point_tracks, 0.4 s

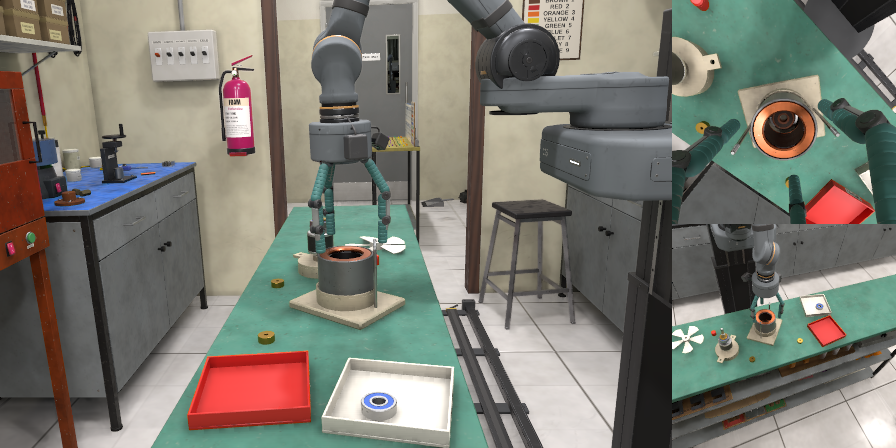R 15 27 926, 5 97 24, 99 -1 -15, 112. Base. Camera 1232, -3 -97 -24
0: (340.8, 168.8, 0.897)
1: (305.5, 239.2, 0.935)
2: (382.9, 238.8, 0.916)
base: (0.000, 0.000, 0.000)

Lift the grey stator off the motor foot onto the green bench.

0: (341.9, 191.3, 0.906)
1: (306.8, 260.0, 0.945)
2: (383.4, 260.2, 0.925)
